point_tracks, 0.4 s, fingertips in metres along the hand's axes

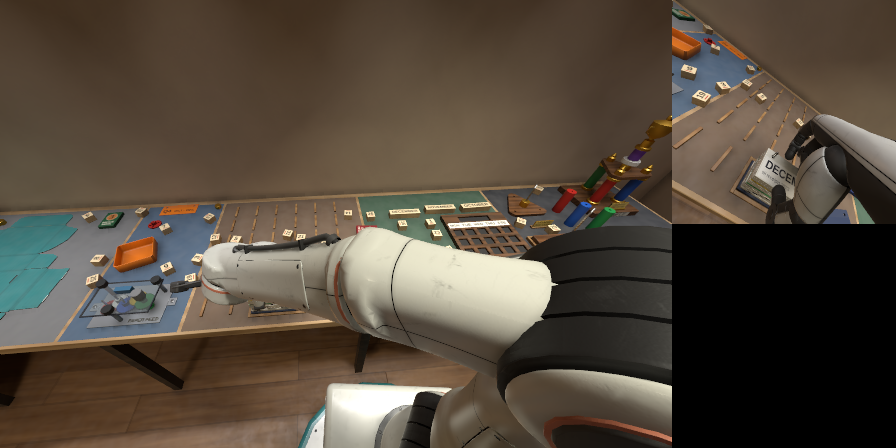R -192 168 670, 1 72 70, -7 -70 71, 30, tips 23 31 158, 23 102 159, 9 64 89, -15 61 80, -31 59 72. Base. Camera 1433, 0 -72 -69
0: (252.8, 258.0, 0.586)
1: (262.2, 294.0, 0.652)
2: (264.7, 277.6, 0.688)
3 thumb: (0.023, 0.031, 0.158)
4 index: (0.023, 0.102, 0.159)
5 middle: (0.009, 0.064, 0.089)
6 ring: (-0.015, 0.061, 0.080)
7 little: (-0.031, 0.059, 0.072)
base: (0.000, 0.000, 0.000)

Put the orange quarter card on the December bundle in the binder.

0: (250.8, 253.0, 0.573)
1: (260.3, 290.8, 0.637)
2: (263.1, 273.3, 0.676)
3 thumb: (0.019, 0.029, 0.162)
4 index: (0.022, 0.104, 0.163)
5 middle: (0.009, 0.063, 0.098)
6 ring: (-0.015, 0.059, 0.088)
7 little: (-0.031, 0.056, 0.079)
